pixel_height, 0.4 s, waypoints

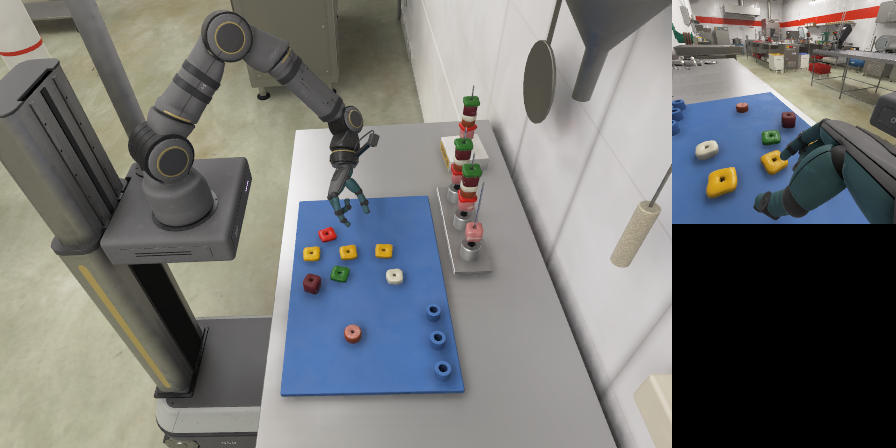R -8 722 737, 46 73 -51, -74 0 -67, 29, tips 13 11 105, 13 67 105, 5 37 62. Base. Camera 794, -5 71 70, 100 7 0

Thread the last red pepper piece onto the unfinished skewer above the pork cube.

R318209061500542500501t500500500i500500500m500500500 B500500500
